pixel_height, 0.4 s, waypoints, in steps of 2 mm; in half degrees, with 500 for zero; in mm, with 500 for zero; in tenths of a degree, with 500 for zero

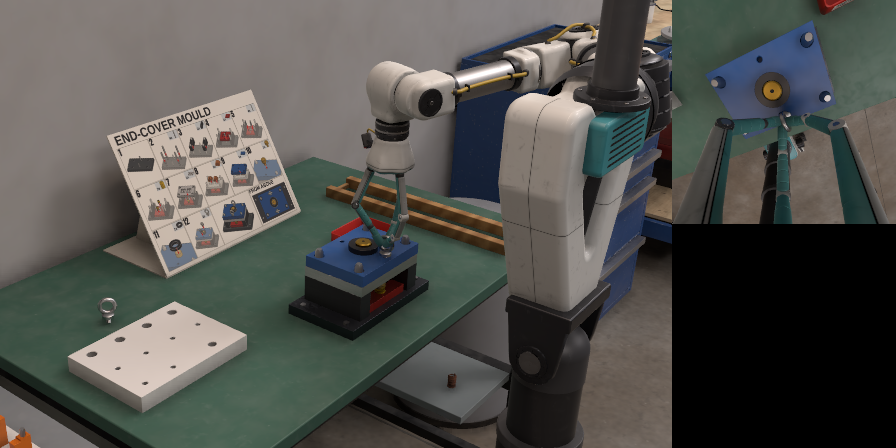R 111 741 1529, 0 100 -1, 100 0 -1, 0, tips 0 -8 197, 5 2 196, -5 0 196. Base. Camera 1735, 1 42 91, 100 -3 0

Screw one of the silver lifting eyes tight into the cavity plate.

R385240497500604500503t500512496i486493494m514495495
